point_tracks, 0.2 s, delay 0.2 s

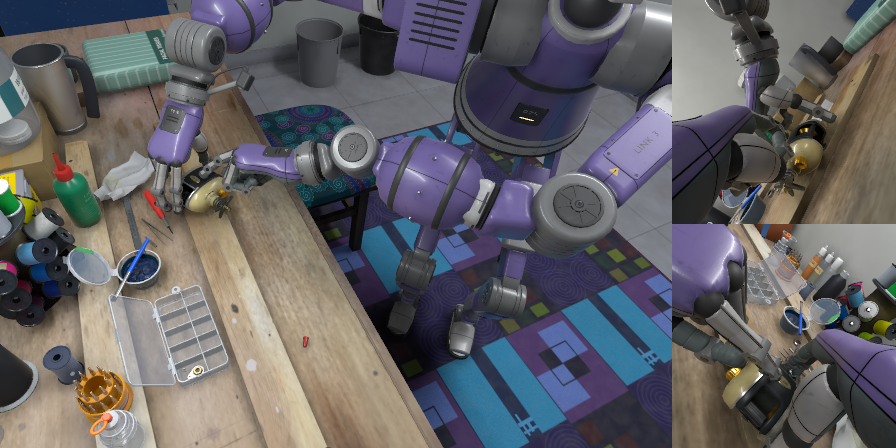R -246 -66 761, -6 65 76, -36 69 -62, 91, tips 15 -7 124, 23 98 126, 6 101 125, -10 40 66. L -167 -43 730, -60 64 48, 79 55 25, 0, tips 33 -78 94, 30 -105 123, 6 -40 64, -10 -38 59. Camera 579, 6 -65 -75
0: (174.3, 126.0, 0.670)
1: (206.9, 163.6, 0.796)
2: (169.8, 206.0, 0.726)
3: (0.015, -0.007, 0.124)
4: (0.023, 0.098, 0.126)
5: (0.006, 0.101, 0.125)
6: (-0.010, 0.040, 0.066)
10: (271.4, 142.3, 0.673)
11: (237.2, 199.8, 0.733)
12: (226.7, 192.8, 0.728)
13: (0.033, -0.078, 0.094)
14: (0.030, -0.105, 0.123)
15: (0.006, -0.040, 0.064)
16: (-0.010, -0.038, 0.059)

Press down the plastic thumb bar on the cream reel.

0: (174.2, 126.0, 0.670)
1: (204.5, 166.4, 0.791)
2: (172.6, 202.8, 0.731)
3: (0.015, -0.004, 0.125)
4: (0.024, 0.095, 0.126)
5: (0.006, 0.081, 0.125)
6: (-0.010, 0.040, 0.067)
10: (276.6, 142.9, 0.644)
11: (252.1, 197.8, 0.725)
12: (240.9, 191.7, 0.721)
13: (0.033, -0.078, 0.095)
14: (0.029, -0.109, 0.121)
15: (0.006, -0.040, 0.065)
